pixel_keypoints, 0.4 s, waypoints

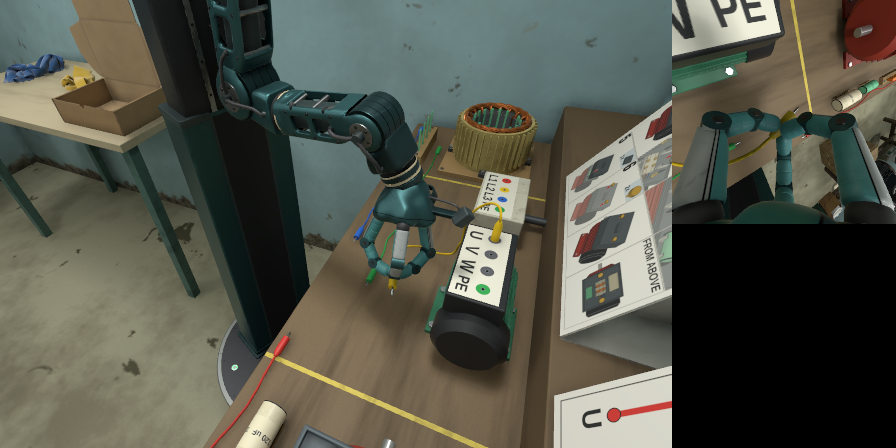R 90 85 605, -12 97 22, -92 -3 -39, 5, tips 0 -14 138, 4 2 132, -12 7 138. Base. Camera 1355, -5 -76 -65

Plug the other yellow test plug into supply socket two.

R564486496554596493543595501t500508494i499499500m509495493 B501500500
